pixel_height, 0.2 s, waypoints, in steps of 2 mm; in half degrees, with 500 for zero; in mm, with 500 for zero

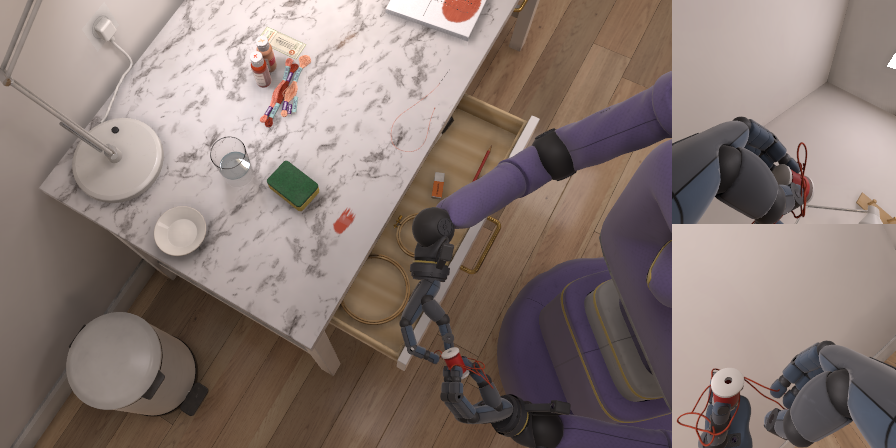R 94 1040 153, 50 13 -86, -86 17 -48, 13, tips 17 26 106, 26 55 107, 7 55 107. L 118 998 116, -46 -38 80, 71 38 59, 8, tips 20 -27 105, 26 -50 107, 7 -50 107. Camera 1976, -7 94 34, 100 7 0

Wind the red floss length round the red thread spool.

R439350468499500500501t500500499i500500500m500500499 L457370489500500500492t499487496i500510495m500507498
